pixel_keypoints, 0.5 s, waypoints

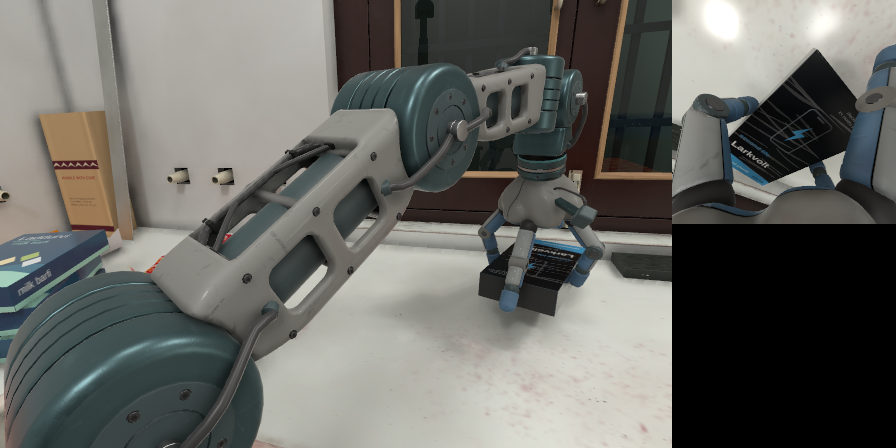R 317 69 611, 18 88 44, -75 -16 64, 98, tips 0 -57 157, 127 0 135, 0 61 157, -126 0 136. Camera 361, -6 -95 -31

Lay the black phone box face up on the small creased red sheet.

R683453510715566521648543502t500526496i500500500m500457490r500500500
